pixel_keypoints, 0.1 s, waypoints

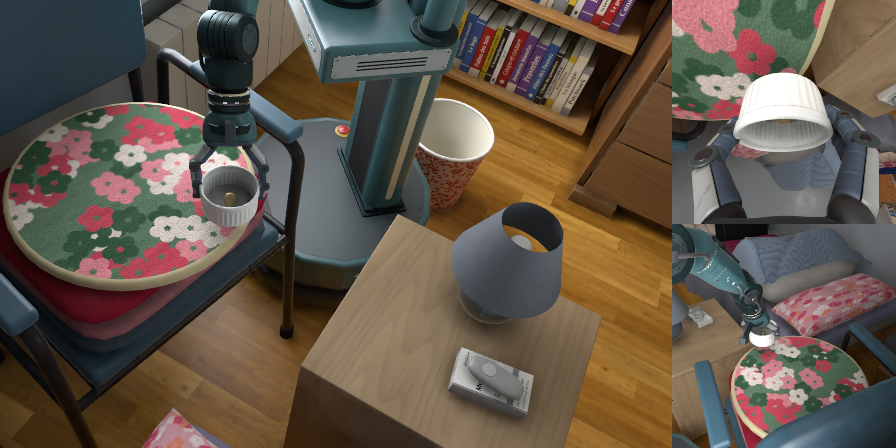R -162 -52 944, -6 91 42, 98 -2 19, 79, tips 0 -49 123, 10 44 123, -10 46 123. Camera 1468, 14 -61 -78

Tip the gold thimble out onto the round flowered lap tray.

R366313508340428509395428506t500537495i500469496m500468496
